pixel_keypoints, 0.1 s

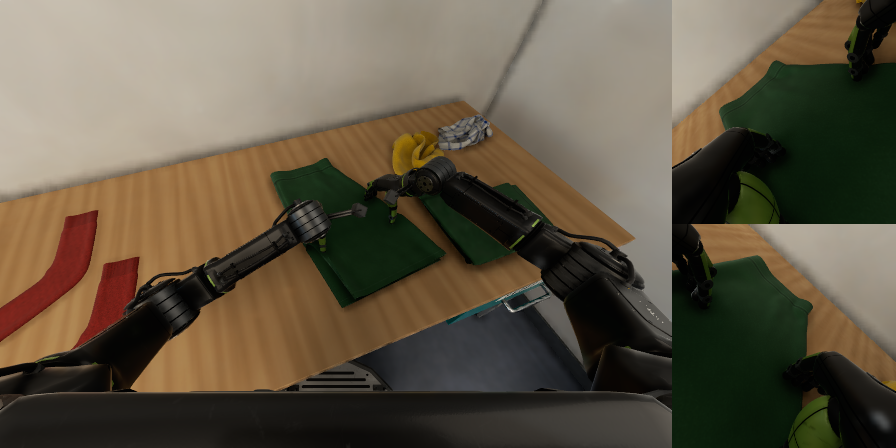R 126 -46 733, -6 61 79, -57 -67 48, 90, tips 15 -5 124, 21 99 125, 4 99 125, -12 100 122, -28 98 105. L -45 21 685, 7 57 82, 23 79 -57, 90, tips 15 6 125, 21 -99 126, 4 -99 125, -13 -100 122, -28 -98 106. Base. Head 0 54. Camera 1388, 0 -58 -81

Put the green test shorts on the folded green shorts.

R551428502556496498529456504t501499500i500500500m500500500r500500500l500500500 L476469504487535505479490499t501500500i500501500m500500500r500500500l500500500 B500500500
